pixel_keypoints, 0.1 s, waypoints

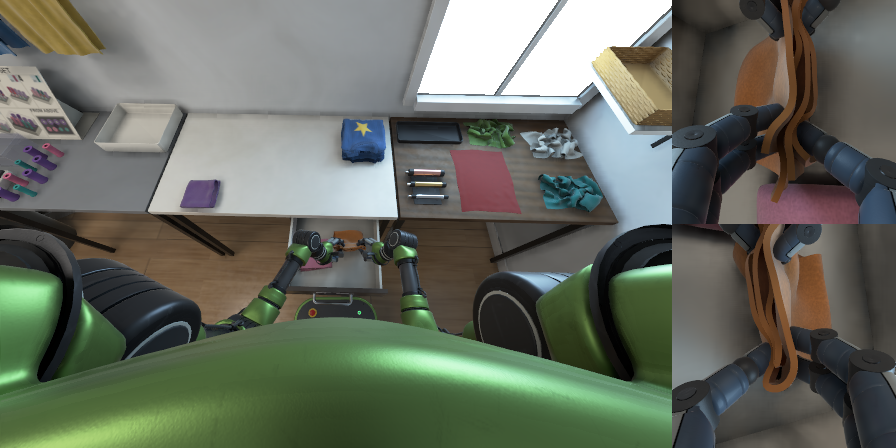R 109 97 962, -52 -15 84, 1 -99 -16, 4, tips 0 -13 146, 12 9 147, -12 7 147. L 18 98 964, 53 -13 84, -1 99 16, 4, tips 0 14 143, 12 -7 145, -12 -8 146. Base. Head 0 66. Camera 1640, 0 -41 -91

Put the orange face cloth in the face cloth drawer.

R543552506524542504524539506t500527486i500479490m500479489 L487550504503543503503539506t500479490i500516492m500518491 B500499500 E499500
